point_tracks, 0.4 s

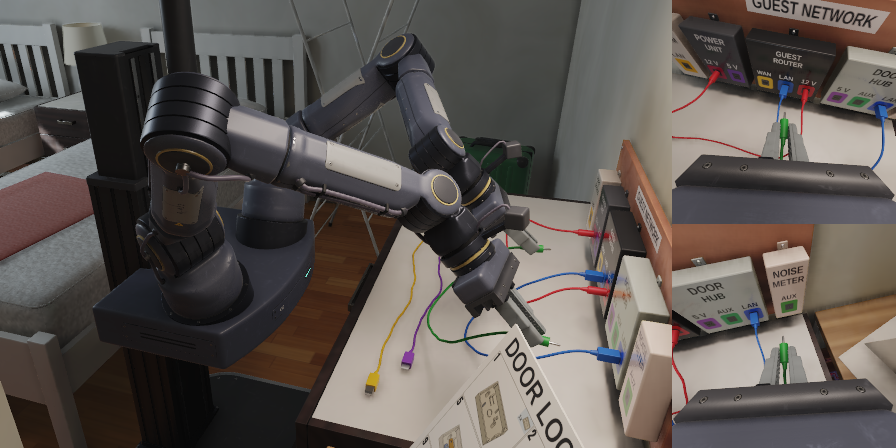R 260 143 743, 63 77 3, -45 40 -80, 11. L 324 33 944, 73 65 21, -15 44 -88, 11. Base. Camera 610, 0 -90 -44
0: (475.1, 261.2, 0.740)
1: (533.9, 324.8, 0.756)
2: (530.0, 337.9, 0.731)
10: (479.6, 195.3, 0.919)
11: (529.8, 246.9, 0.930)
12: (526.9, 238.2, 0.957)
base: (0.000, 0.000, 0.000)

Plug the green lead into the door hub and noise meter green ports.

0: (496.2, 287.6, 0.698)
1: (556.3, 350.2, 0.722)
2: (556.8, 360.3, 0.705)
10: (489.4, 222.7, 0.846)
11: (543.0, 281.1, 0.850)
12: (542.7, 274.4, 0.867)
